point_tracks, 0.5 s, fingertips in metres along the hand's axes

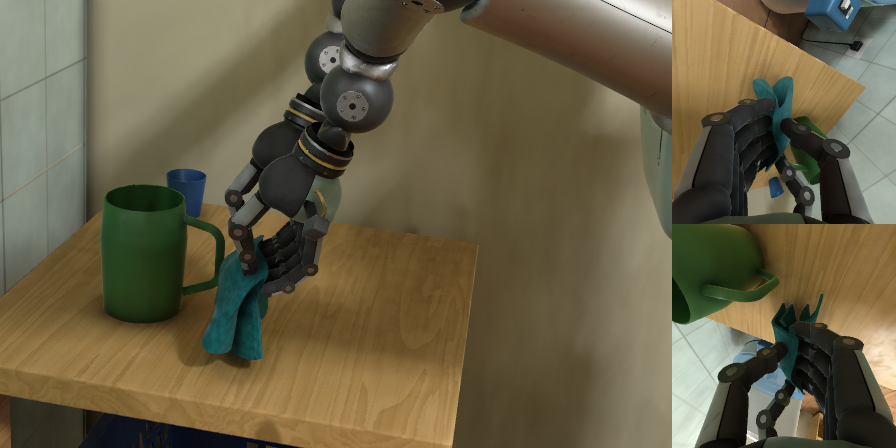R -102 18 1253, -44 89 12, 89 42 20, 6, tips 0 -5 142, 23 19 147, 0 19 148, -23 19 147. L -91 47 1181, -49 77 41, -87 -36 -34, 8, tips 0 4 141, 23 -20 147, 0 -21 148, -23 -17 148. Camera 615, 9 -93 -36
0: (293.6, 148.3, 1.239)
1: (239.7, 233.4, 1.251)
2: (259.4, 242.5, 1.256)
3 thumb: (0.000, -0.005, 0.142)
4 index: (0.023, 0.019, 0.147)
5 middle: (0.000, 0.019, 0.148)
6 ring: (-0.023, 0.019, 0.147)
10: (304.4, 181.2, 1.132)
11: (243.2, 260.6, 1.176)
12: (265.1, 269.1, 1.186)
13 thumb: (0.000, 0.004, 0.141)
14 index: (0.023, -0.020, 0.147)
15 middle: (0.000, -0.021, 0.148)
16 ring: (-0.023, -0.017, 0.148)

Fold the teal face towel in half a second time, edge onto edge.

0: (293.9, 148.6, 1.240)
1: (242.4, 234.7, 1.252)
2: (257.5, 241.6, 1.256)
3 thumb: (0.000, 0.002, 0.138)
4 index: (0.023, 0.017, 0.147)
5 middle: (0.000, 0.015, 0.147)
6 ring: (-0.023, 0.015, 0.146)
10: (304.9, 182.6, 1.132)
11: (246.0, 262.6, 1.178)
12: (261.8, 268.9, 1.184)
13 thumb: (0.000, -0.002, 0.138)
15 middle: (0.000, -0.014, 0.146)
16 ring: (-0.023, -0.013, 0.146)
